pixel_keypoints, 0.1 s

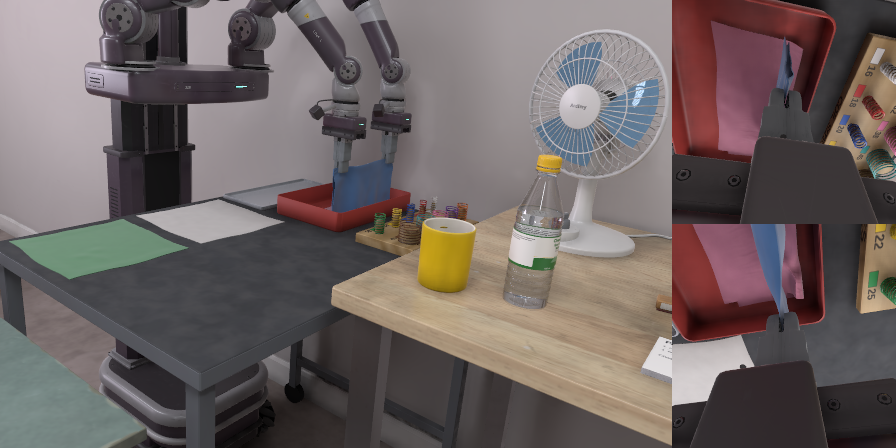R 12 -136 1368, -7 95 29, 78 24 -57, 2. L 137 -174 1518, -6 95 30, 78 23 -58, 2. Base. Camera 421, 7 -95 -30

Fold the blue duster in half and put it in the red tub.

R502345510495420509501421512 L549340509547408511542407508 B500500500
